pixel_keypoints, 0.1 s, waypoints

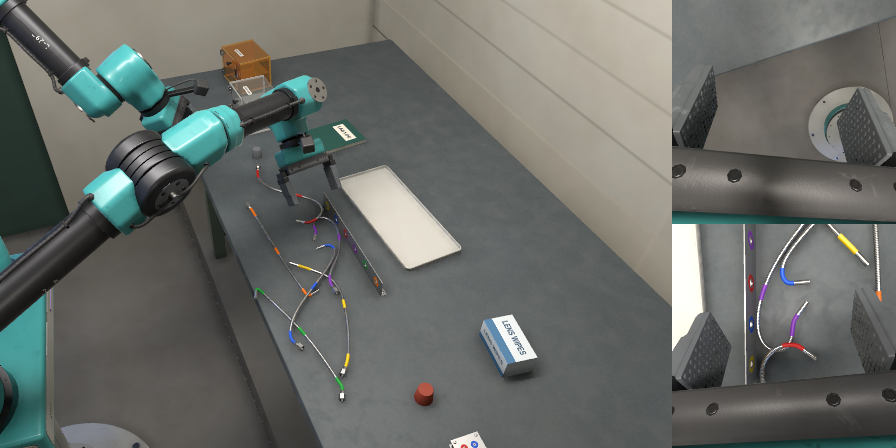R -47 -69 1293, 34 93 11, -85 36 -40, 94. L -313 -181 1283, 42 55 73, -6 81 -58, 94. Camera 953, 4 -73 -69

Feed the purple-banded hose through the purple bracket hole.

R456368504497437506451462506 L315311500
